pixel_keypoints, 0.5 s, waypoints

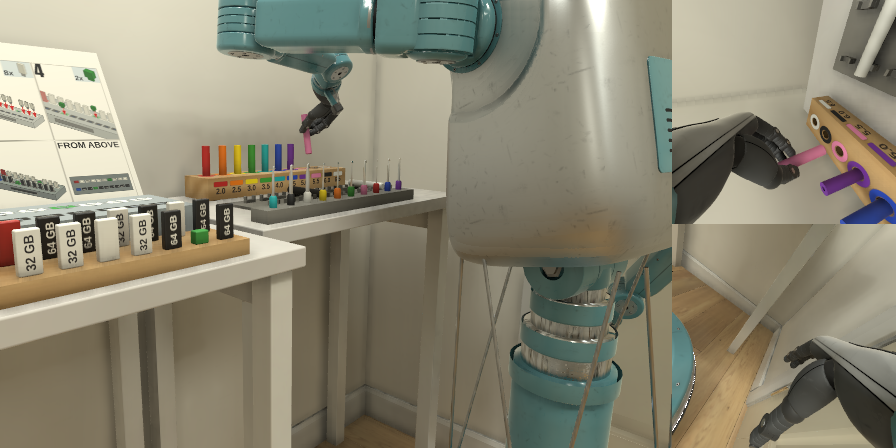R 521 327 1195, -3 98 20, -61 -17 78, 96, tips 15 -12 123, 21 106 124, 4 106 125. L -68 -229 1252, -65 55 53, -55 14 -82, 10, tips 16 -34 125, 24 -60 125, 6 -60 125. Base. Camera 962, 2 -98 -19

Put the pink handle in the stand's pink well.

Rt500500500i500500500 L503332508465372513471372506t501490497i499504499m499506498
